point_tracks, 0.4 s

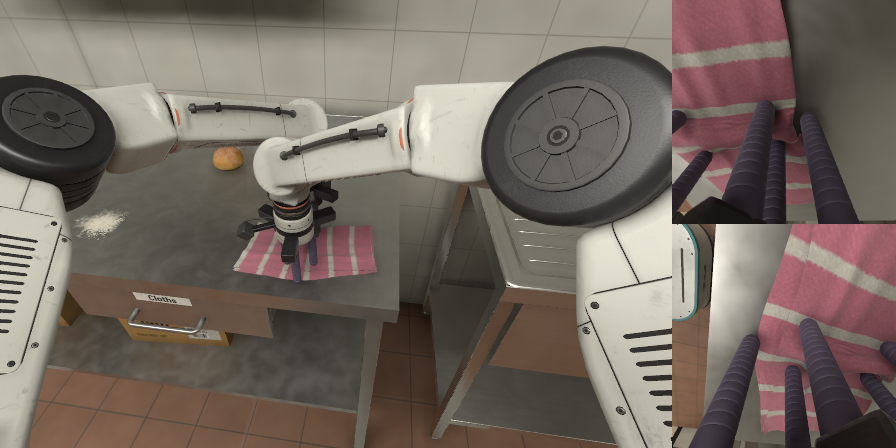R -74 86 704, 0 72 69, -84 -38 40, 45. L -66 11 792, 0 80 61, 6 -60 79, 31. Camera 1418, 0 -76 -65
0: (293.4, 222.5, 0.621)
1: (311.4, 272.1, 0.691)
2: (286.0, 258.3, 0.717)
10: (303.3, 182.3, 0.719)
11: (307.4, 221.1, 0.812)
12: (304.5, 234.7, 0.771)

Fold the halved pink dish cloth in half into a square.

0: (293.2, 223.5, 0.626)
1: (309.1, 268.2, 0.705)
2: (289.4, 257.2, 0.724)
10: (303.4, 184.5, 0.721)
11: (306.5, 227.6, 0.801)
12: (304.7, 235.2, 0.776)
